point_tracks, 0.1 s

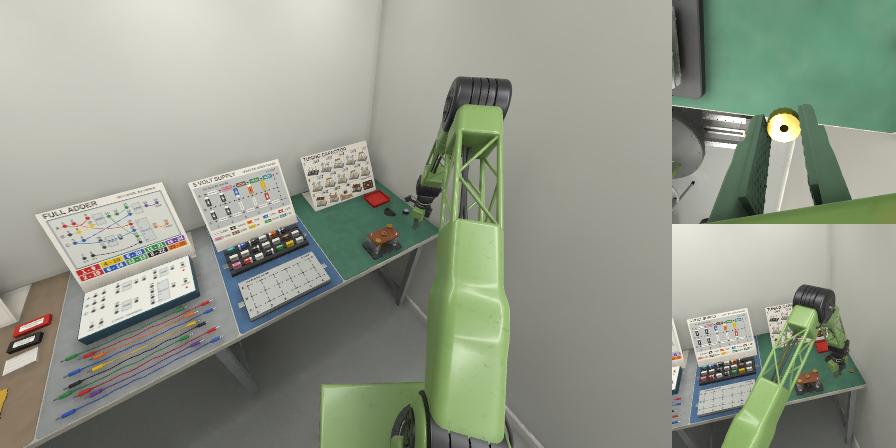R 388 16 1209, 0 72 69, 59 -56 58, 25. Base. Head -1 44. Camera 919, 0 -72 -69
0: (420.6, 207.3, 1.126)
1: (412.9, 228.8, 1.196)
2: (416.6, 223.6, 1.222)
base: (0.000, 0.000, 0.000)
head: (-0.020, 0.760)

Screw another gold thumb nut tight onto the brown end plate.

0: (418.2, 206.9, 1.114)
1: (412.1, 228.6, 1.184)
2: (412.8, 223.5, 1.210)
head: (-0.023, 0.760)
